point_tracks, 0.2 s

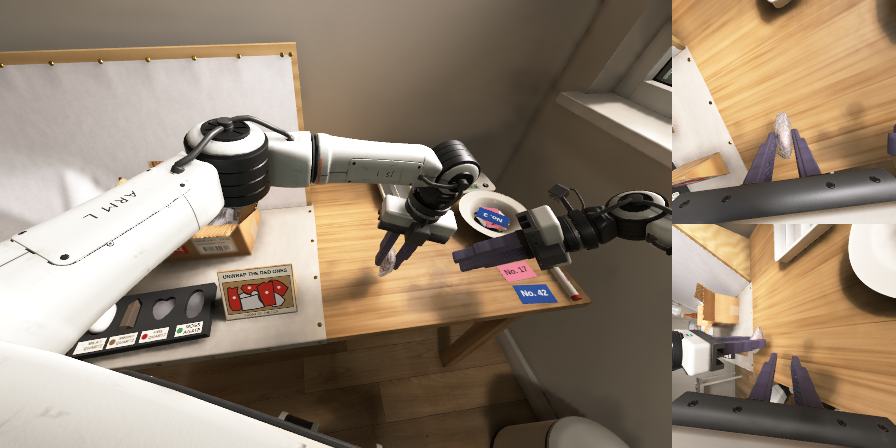R 268 78 527, -76 35 55, 64 58 51, 26. L 116 82 558, -21 64 74, 97 23 7, 28. Base. Head 15 48. Camera 530, 0 -67 -74
0: (528.9, 242.3, 0.461)
1: (457.5, 254.3, 0.516)
2: (465.7, 265.2, 0.539)
10: (409.6, 225.9, 0.469)
11: (397.0, 262.1, 0.560)
12: (376.3, 257.3, 0.556)
base: (0.000, 0.000, 0.000)
head: (0.261, 0.837)

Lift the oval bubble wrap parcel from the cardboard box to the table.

0: (528.8, 242.2, 0.461)
1: (457.4, 254.3, 0.515)
2: (465.6, 265.2, 0.539)
10: (415.2, 233.5, 0.482)
11: (397.1, 266.6, 0.573)
12: (381.4, 262.4, 0.568)
